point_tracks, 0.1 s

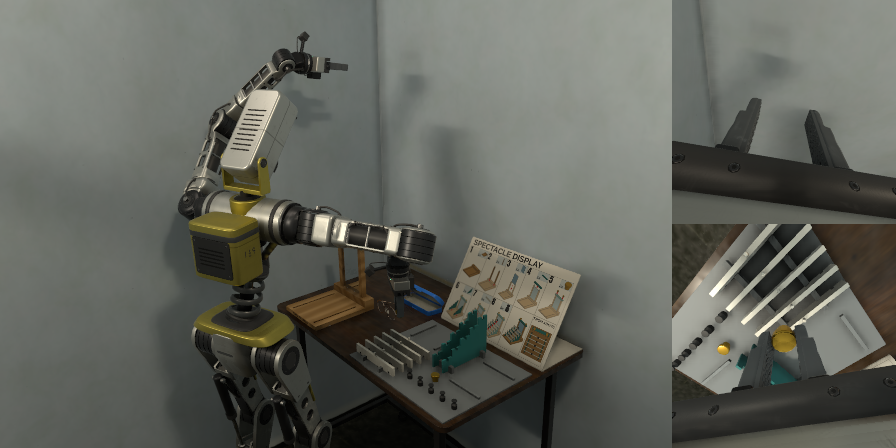R 191 261 1798, 6 94 33, -10 -32 94, 24. L 11 -519 1969, 83 -6 56, 55 25 -80, 48. Base. Camera 1018, -6 -94 -33
0: (397.2, 273.3, 1.758)
1: (399.8, 313.1, 1.777)
2: (397.0, 306.3, 1.819)
10: (307.2, 62.9, 1.902)
11: (344.1, 66.4, 1.942)
12: (332.5, 65.6, 1.996)
base: (0.000, 0.000, 0.000)

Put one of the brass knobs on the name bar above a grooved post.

0: (388.0, 263.2, 1.795)
1: (390.0, 300.4, 1.826)
2: (387.9, 297.6, 1.844)
10: (307.2, 62.8, 1.902)
11: (344.0, 66.4, 1.942)
12: (332.5, 65.6, 1.996)
